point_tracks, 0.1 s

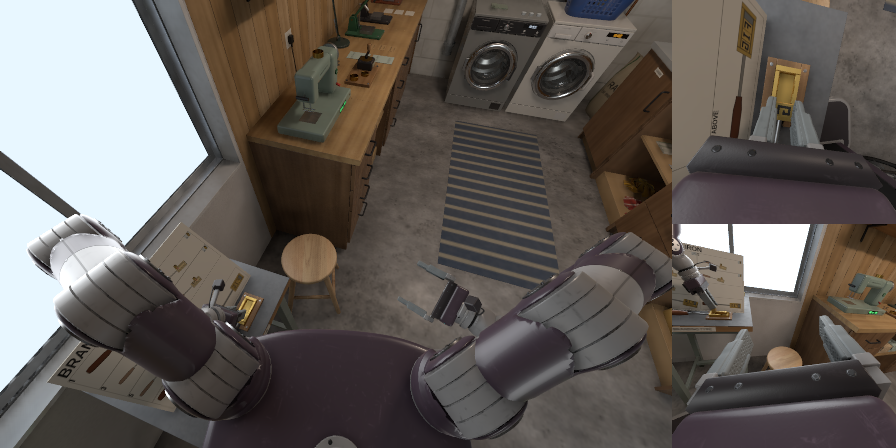R 197 151 686, -81 -44 40, 52 -84 14, 94. L -303 272 817, 13 20 97, 95 26 -18, 23. Base. Camera 884, 0 -58 -81
0: (457.6, 307.8, 0.638)
1: (400.7, 301.1, 0.678)
2: (422.1, 262.6, 0.694)
10: (213.9, 317.6, 0.700)
11: (242.5, 314.1, 0.813)
12: (230.1, 309.6, 0.820)
base: (0.000, 0.000, 0.000)

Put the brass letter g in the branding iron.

0: (457.7, 307.8, 0.639)
1: (400.8, 301.1, 0.678)
2: (422.1, 262.6, 0.694)
10: (214.8, 318.4, 0.704)
11: (239.9, 313.6, 0.818)
12: (233.9, 311.5, 0.822)
